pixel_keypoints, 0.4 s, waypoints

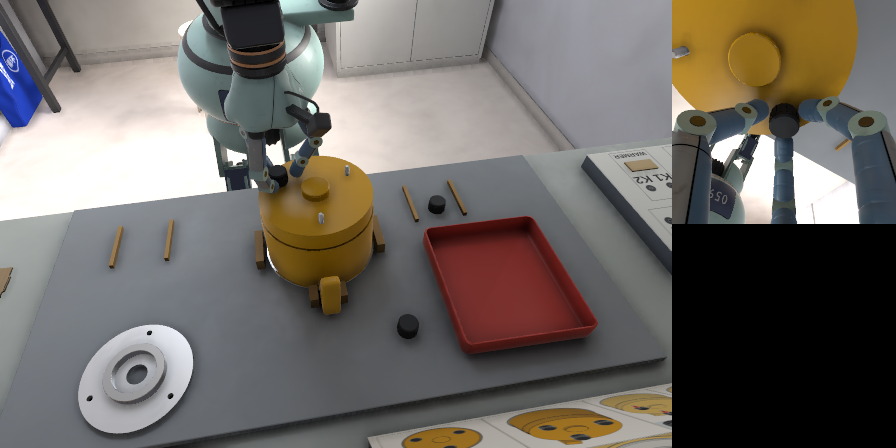R -78 -70 567, 3 67 74, -96 22 -16, 30, tips 0 -23 146, 20 12 146, -20 11 146. Base. Camera 518, -2 -67 -74

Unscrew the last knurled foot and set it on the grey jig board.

R428299500458430476425412523t500500500i500499500m500500500 B500500500
